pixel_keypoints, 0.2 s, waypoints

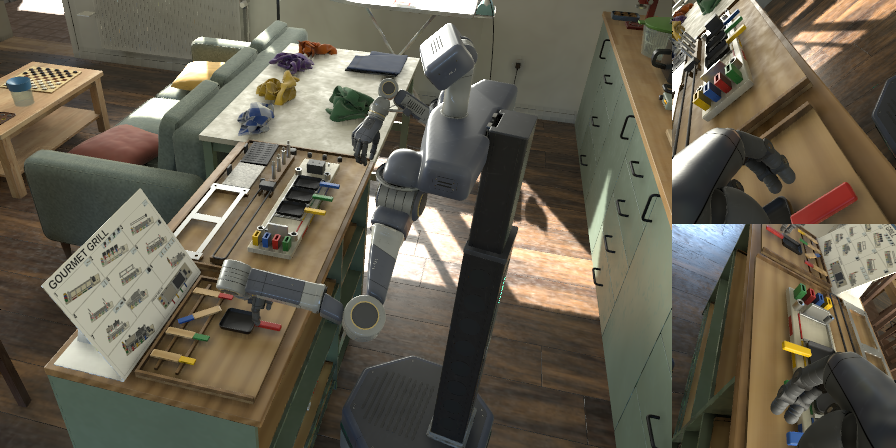R 106 -218 2039, -2 82 57, -64 43 -64, 31, tips 14 24 124, 23 69 126, 6 70 125, -10 40 66, -21 39 59. L -191 227 1558, -3 82 58, -23 55 -80, 44, tips 15 -17 125, 24 -76 125, 6 -76 126, -10 -40 66, -21 -39 59. Base. Camera 1154, 3 -82 -58

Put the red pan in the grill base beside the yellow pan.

R532353500536397502525407498t500500500i500501500m500500500r500500500l500500500 L423581504421645506428623502t500495500i500504500m500505500r500500500l500500500 B500500500
